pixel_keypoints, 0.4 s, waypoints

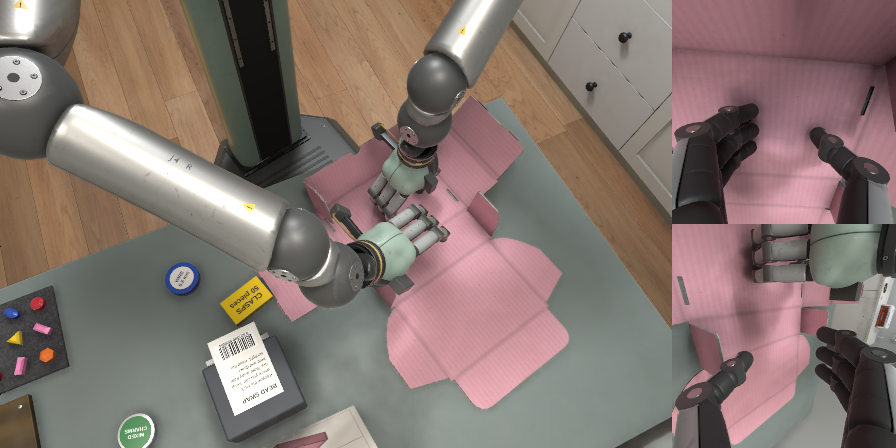R 118 35 773, 53 -10 84, 55 -72 -43, 68, tips 0 -43 145, 23 42 147, 0 42 147, -23 42 147. L 125 -49 921, 0 42 91, 82 -52 24, 54, tips 0 37 144, 23 -35 146, 0 -35 146, -23 -37 146. Base. Camera 835, 0 -42 -91

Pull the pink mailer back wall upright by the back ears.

R518578466542610472567499476t500480500i500519500m500519500r500519500 L576411513578450509554474513t500494500i500503501m500503500r500503501 B500500500
